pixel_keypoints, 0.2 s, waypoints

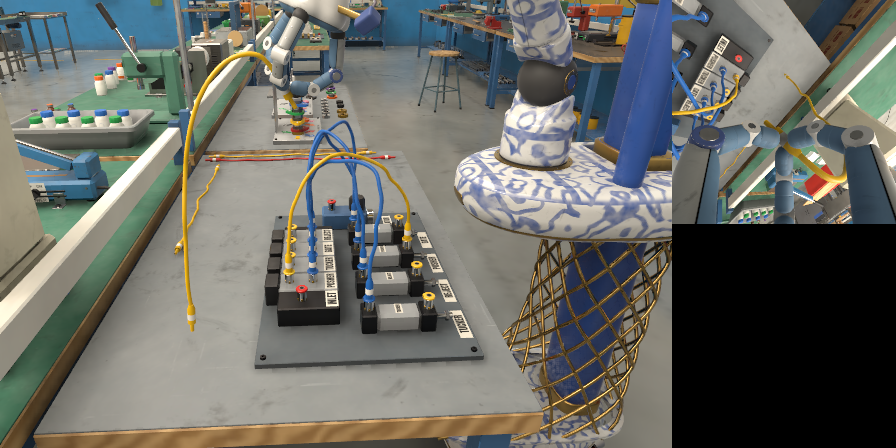R -67 -174 628, -40 85 33, -89 -28 -37, 10, tips 0 -14 132, 11 6 132, -11 7 132. Base. Camera 1309, -1 -89 -45

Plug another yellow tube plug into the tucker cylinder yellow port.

R484160500454303497441294503t500500501i490497493m510498494 B500500500
